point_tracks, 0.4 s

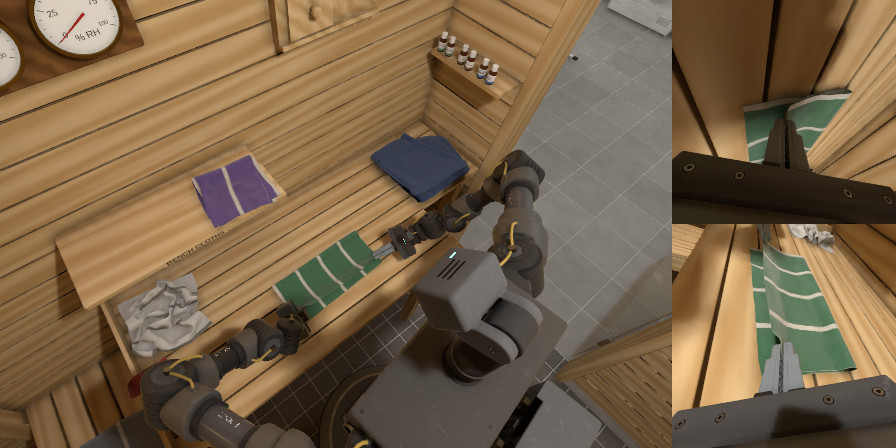R 141 104 1300, -83 48 27, -51 -86 -6, 2. L -119 269 1185, 3 -9 100, -52 -85 -6, 2. Base. Camera 1189, 2 -53 -85
0: (407.3, 236.8, 1.268)
1: (377.9, 256.1, 1.301)
2: (374.6, 250.7, 1.300)
10: (291.2, 323.1, 1.066)
11: (295.1, 306.6, 1.185)
12: (298.8, 312.5, 1.186)
base: (0.000, 0.000, 0.000)

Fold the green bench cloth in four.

0: (409.4, 240.9, 1.269)
1: (380.3, 260.5, 1.303)
2: (376.9, 255.0, 1.302)
10: (293.8, 326.8, 1.069)
11: (297.9, 311.0, 1.188)
12: (301.3, 316.4, 1.189)
